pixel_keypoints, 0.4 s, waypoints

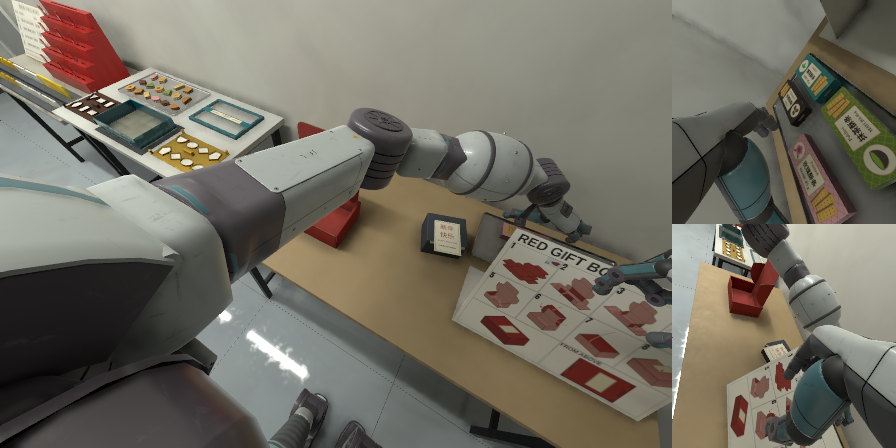R 448 131 379, -1 58 82, -40 -75 52, 39, tips 21 17 153, 22 99 155, 8 54 93. L 622 7 776, 19 20 96, -89 -38 25, 119, tips 22 31 141, 30 -147 143, 6 -147 143. Base. Camera 721, 0 -58 -82

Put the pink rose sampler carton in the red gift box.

R880582500816659497774600503t500500500i500500500m500500500 L711505559t500500500i500500499m500500500 B500500500
